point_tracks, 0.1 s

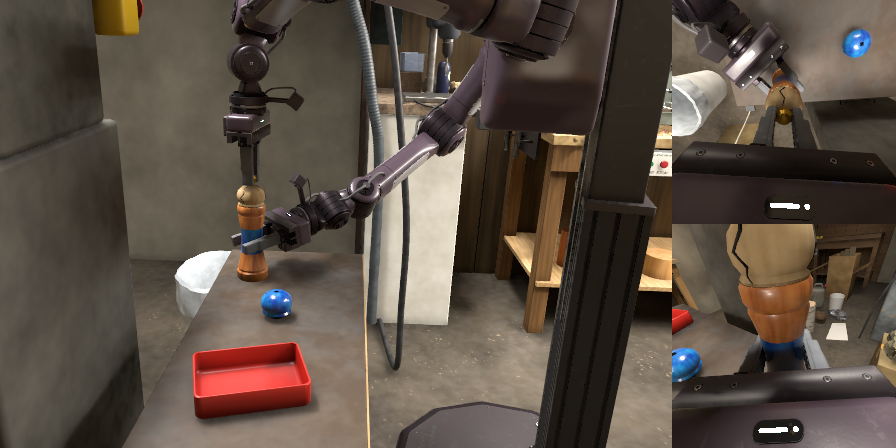R -178 38 1121, -81 32 -48, -57 -28 77, 40. L -160 -88 1089, -2 95 32, -19 31 -93, 20. Base. Camera 1195, 3 -95 -32
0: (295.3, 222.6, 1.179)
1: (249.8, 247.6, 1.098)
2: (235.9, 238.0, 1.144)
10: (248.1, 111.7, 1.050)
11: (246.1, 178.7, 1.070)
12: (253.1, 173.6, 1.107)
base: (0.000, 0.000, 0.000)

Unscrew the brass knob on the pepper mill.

0: (295.5, 222.5, 1.179)
1: (248.7, 246.5, 1.102)
2: (237.1, 238.5, 1.140)
10: (248.4, 111.0, 1.050)
11: (246.6, 179.1, 1.063)
12: (253.4, 172.0, 1.114)
